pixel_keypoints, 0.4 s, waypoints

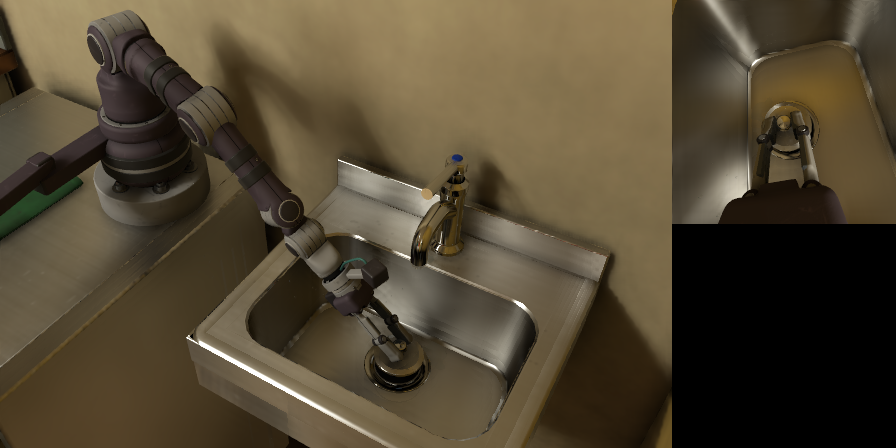R 80 157 900, 63 74 24, -45 60 -66, 19. Camera 1513, -1 -75 -66

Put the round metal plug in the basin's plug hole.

R503594515561681507556697521
